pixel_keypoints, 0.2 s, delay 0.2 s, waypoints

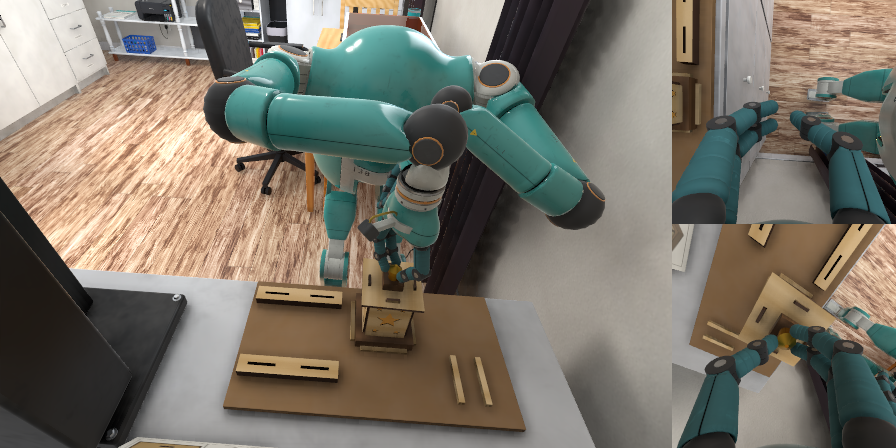R 98 71 548, -5 72 69, -52 -61 60, 12, tips 0 -15 145, 12 15 146, -12 15 147. L 111 -52 759, -42 68 60, 3 -65 76, 12, tips 0 15 146, 12 -14 147, -12 -14 147. Camera 600, 4 -74 -68

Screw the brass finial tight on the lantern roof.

R572481503557572506560558496t500513495i500490496m500489496 L578399500548456503549471496t500500500i500500500m500501500
